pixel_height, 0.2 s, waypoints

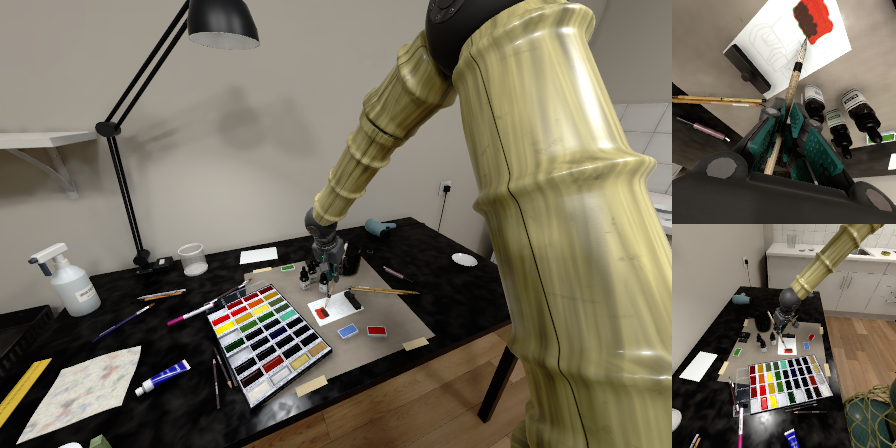R -4 470 647, 15 94 32, -91 0 42, 10. Base. Camera 561, 0 42 91, 100 0 0

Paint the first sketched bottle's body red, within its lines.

R332270100500500500490 B500500500
